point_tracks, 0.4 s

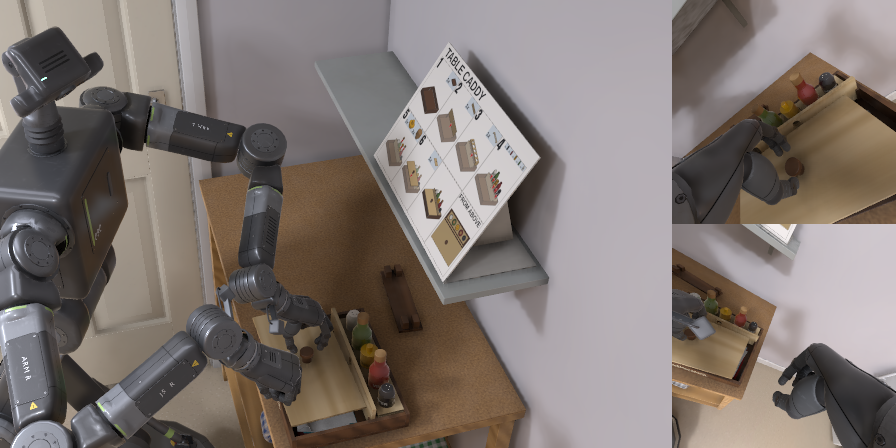R -104 295 1542, -8 71 70, 99 -2 13, 3, tips 15 34 124, 16 60 125, 7 44 74, -10 40 66, -21 39 60. L -61 253 1836, -2 76 64, -95 20 -26, 39, tips 15 -19 124, 23 -74 126, 6 -74 125, -10 -40 66, -21 -39 59. Base. Camera 1468, 2 -77 -64
0: (277.5, 349.5, 1.458)
1: (268.9, 391.4, 1.541)
2: (281.9, 390.8, 1.544)
3: (0.015, 0.034, 0.124)
4: (0.016, 0.060, 0.125)
5: (0.007, 0.044, 0.074)
6: (-0.010, 0.040, 0.066)
7: (-0.021, 0.039, 0.060)
10: (305.7, 303.7, 1.759)
11: (292.2, 347.6, 1.828)
12: (319.3, 341.0, 1.844)
13: (0.015, -0.019, 0.124)
14: (0.023, -0.074, 0.126)
15: (0.006, -0.074, 0.125)
16: (-0.010, -0.040, 0.066)
17: (-0.021, -0.039, 0.059)
base: (0.000, 0.000, 0.000)

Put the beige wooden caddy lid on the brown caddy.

0: (277.6, 349.5, 1.458)
1: (268.9, 391.4, 1.541)
2: (282.1, 390.9, 1.544)
4: (0.015, 0.060, 0.126)
7: (-0.021, 0.039, 0.059)
10: (305.7, 308.8, 1.769)
11: (292.2, 352.3, 1.839)
12: (319.2, 345.7, 1.854)
15: (0.006, -0.073, 0.125)
16: (-0.010, -0.040, 0.067)
